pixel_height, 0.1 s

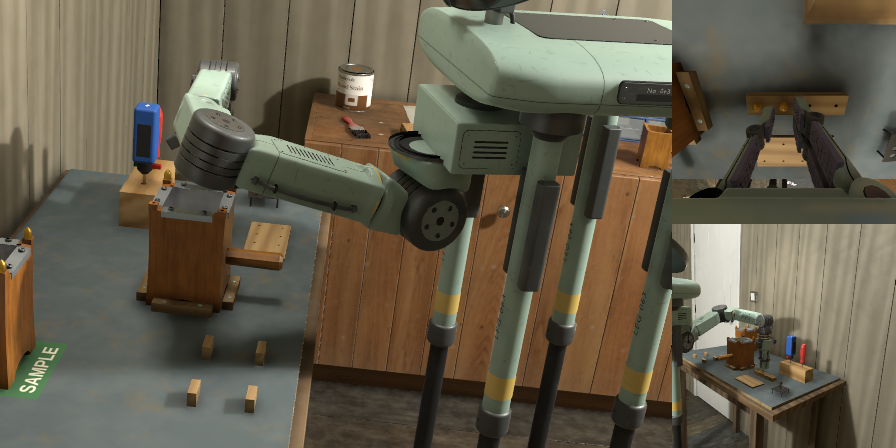R -157 737 1736, 0 100 0, 4 0 100, 24. Base. Camera 816, 4 39 92, 99 -10 0

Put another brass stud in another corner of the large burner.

R209215067 B500500500
